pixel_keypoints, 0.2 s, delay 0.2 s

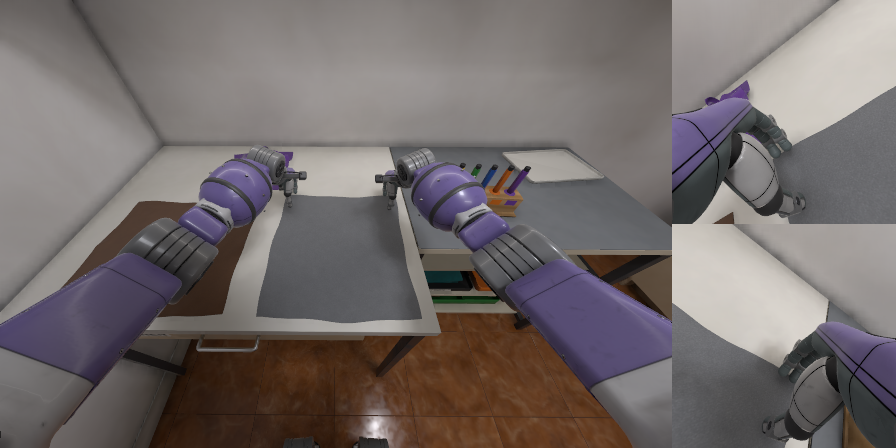R 172 -82 735, 0 66 75, 1 -75 66, 50, tips 15 15 124, 21 79 126, 4 79 125, -12 80 122. L -147 -90 736, 0 66 75, -1 75 -66, 49, tips 15 -15 125, 24 -79 126, 7 -79 126, -10 -40 66. Base. Head 0 49. Camera 1327, 0 -66 -75

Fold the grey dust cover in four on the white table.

R558415502553472506549453497t500500500i500500500m500500500r500500500 L449414505453473500456449508t501500500i500500500r500500500 B500500500
